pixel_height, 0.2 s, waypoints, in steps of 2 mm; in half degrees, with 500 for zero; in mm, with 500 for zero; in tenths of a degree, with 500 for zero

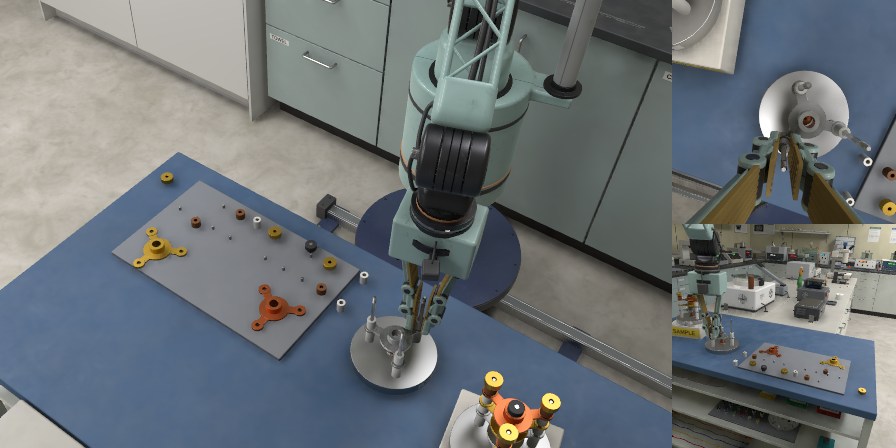R 175 994 739, 0 100 0, -93 0 36, 13. Base. Camera 1939, 3 73 69, 100 -4 0

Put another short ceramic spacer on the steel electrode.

R420316472500500500510 B500500500
